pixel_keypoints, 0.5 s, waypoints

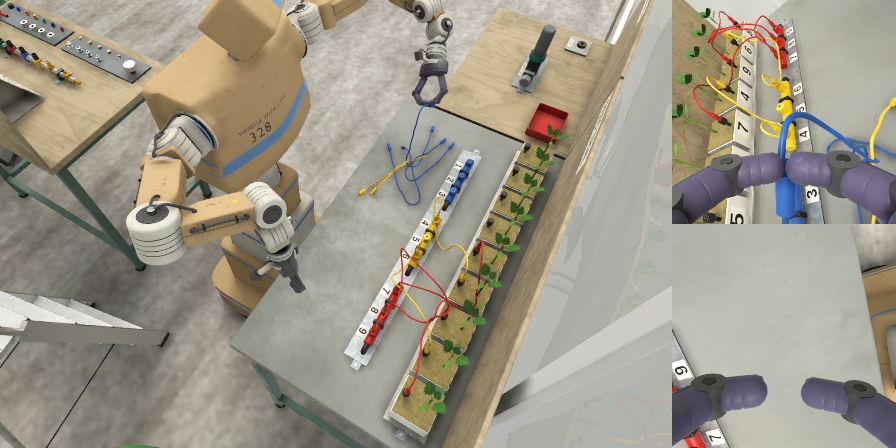R -117 142 1136, 6 56 83, -63 -62 46, 18, tips 0 -17 130, 0 17 131. L 270 -346 1333, -17 99 -4, -68 -9 73, 1, tips 0 9 130, 0 -8 131. Base. Camera 2083, 0 -52 -85

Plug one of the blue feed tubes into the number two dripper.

R445548500458593498447575501t500500500i500501500 L603225403595286383599284386t500491495i500514492 B500500500
